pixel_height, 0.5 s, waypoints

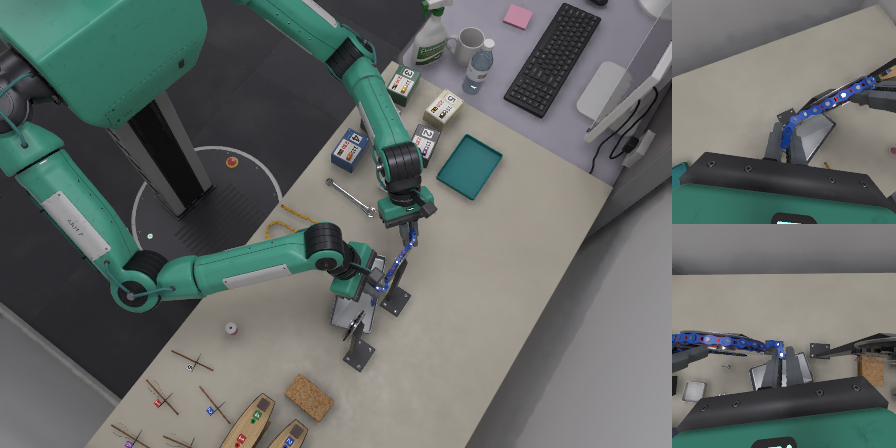R 91 1154 276, 52 83 -20, -37 1 -93, 7. L 170 1157 386, 18 84 -52, -95 0 -32, 7. Camera 1422, 0 94 35, 100 0 0

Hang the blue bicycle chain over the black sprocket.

R359289377500500500493 L413214374500477500493
